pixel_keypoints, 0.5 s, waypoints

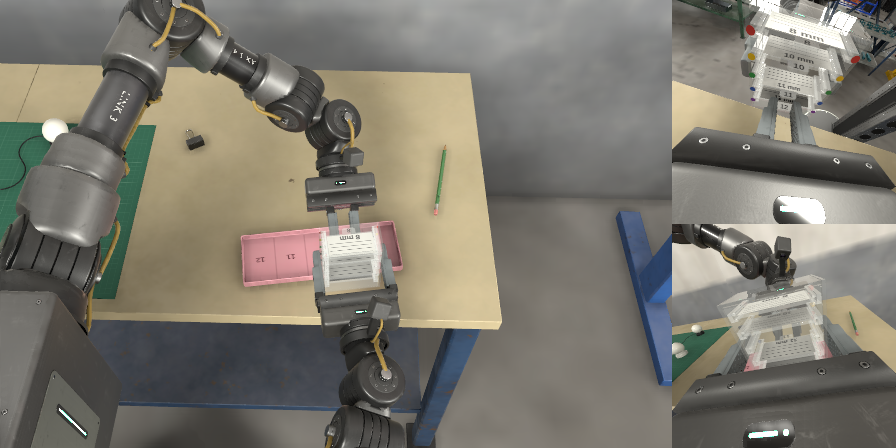R 21 50 1005, -13 -82 56, 99 -10 8, 90. L 17 43 1049, 11 98 -16, -99 10 -7, 19. Camera 1009, 0 -56 -83

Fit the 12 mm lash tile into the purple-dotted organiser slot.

R525653500480552500545541499 L502434498495546497526541498
